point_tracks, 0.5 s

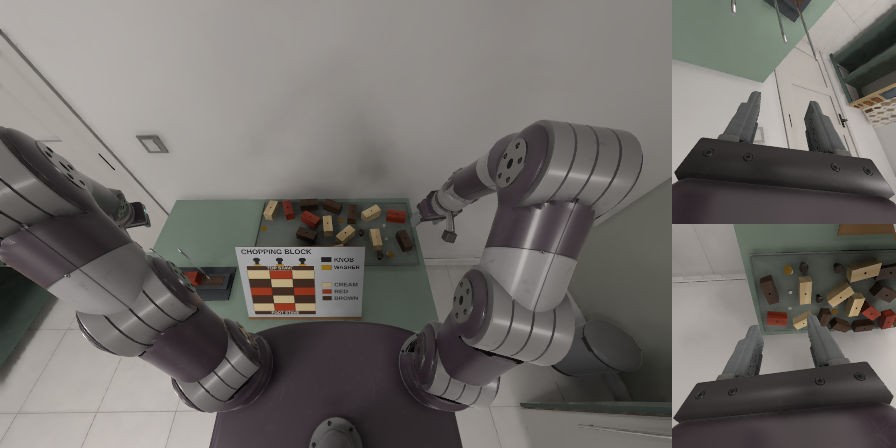R 266 -10 728, -5 32 95, -99 13 -9, 56. L -541 1 638, -47 17 87, -84 22 -50, 56. Base. Head 0 54. Camera 941, 0 -58 -81
0: (442.1, 204.0, 0.614)
1: (435.5, 218.1, 0.731)
2: (411.4, 221.3, 0.724)
10: (115.8, 214.4, 0.534)
11: (111.5, 226.7, 0.619)
12: (147.8, 220.3, 0.657)
base: (0.000, 0.000, 0.000)
head: (-0.001, 0.948)

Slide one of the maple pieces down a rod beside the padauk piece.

0: (442.0, 203.9, 0.614)
1: (435.4, 218.0, 0.731)
2: (411.5, 221.3, 0.724)
10: (167.6, 174.5, 0.588)
11: (164.8, 187.8, 0.686)
12: (195.2, 189.4, 0.712)
base: (0.000, 0.000, 0.001)
head: (0.001, 0.949)
